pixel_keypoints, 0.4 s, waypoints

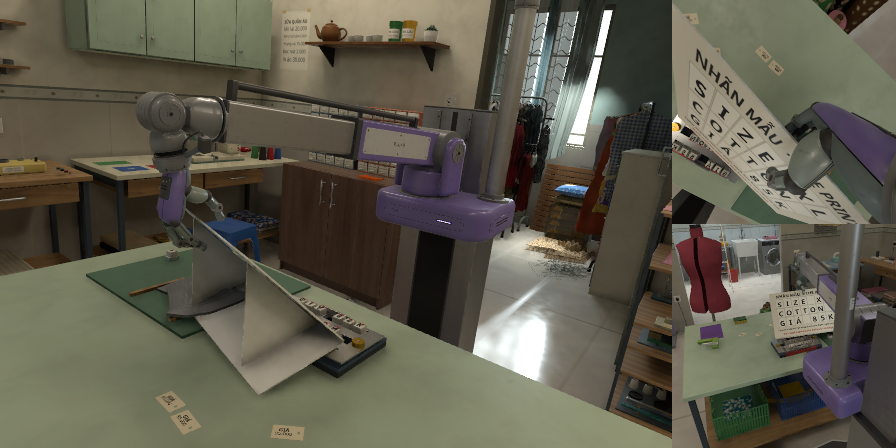R -241 12 886, 49 52 70, -49 83 -28, 50, tips 15 15 121, 21 81 123, 4 80 123, -12 80 119, -28 81 107. Base. Camera 518, 8 -96 -27

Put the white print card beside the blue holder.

R324450495383479497358531492t500495500i500505500m500505500r500505500l500505499 B500500500
